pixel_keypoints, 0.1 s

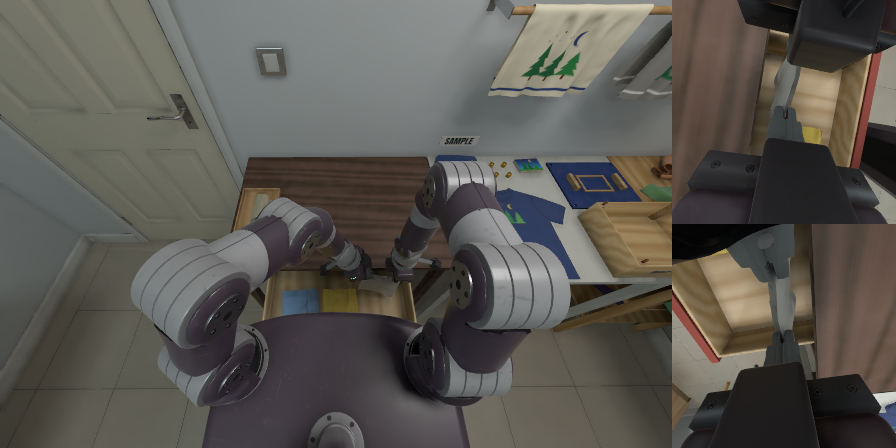R 195 170 853, 3 54 84, 0 -84 54, 4. L 102 162 848, 49 47 74, 1 84 -55, 4. Base. Head 0 57. Camera 1633, 0 -54 -84

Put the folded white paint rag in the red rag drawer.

R565551515559577516558572510 L514551515530575517530568510 B500500500
